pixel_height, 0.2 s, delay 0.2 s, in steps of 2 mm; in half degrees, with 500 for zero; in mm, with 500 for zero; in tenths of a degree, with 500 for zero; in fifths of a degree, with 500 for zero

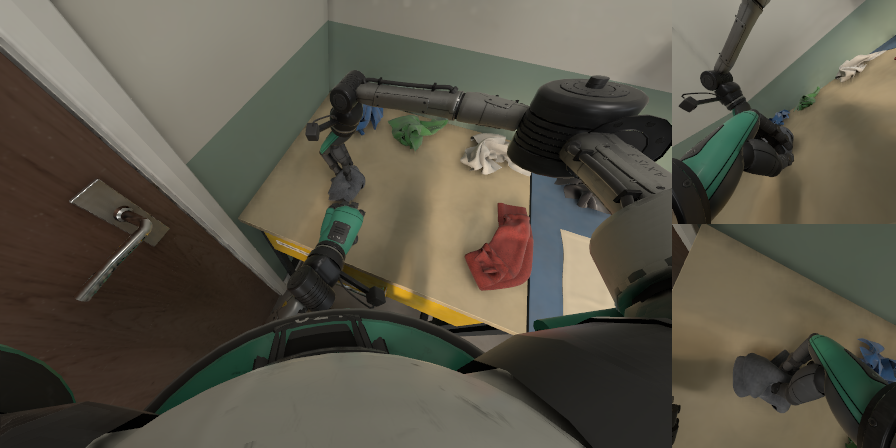R 24 481 405, 38 86 -34, -65 51 57, 8, tips 15 28 126, 18 51 126, 5 50 126, -13 47 122, -28 49 109. L 52 468 252, 22 82 53, -30 57 -76, 2, tips 15 -38 124, 21 -55 126, 4 -55 125, -13 -55 121, -28 -58 109. Base. Head -8 57. Camera 1320, 1 88 47, 100 -1 0

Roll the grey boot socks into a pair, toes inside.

R336174413484503482492t502529491i501486495m500493496r500500500l500500500 L355221426500500500501t500500500i500500499m500500500r500500500 B500500500
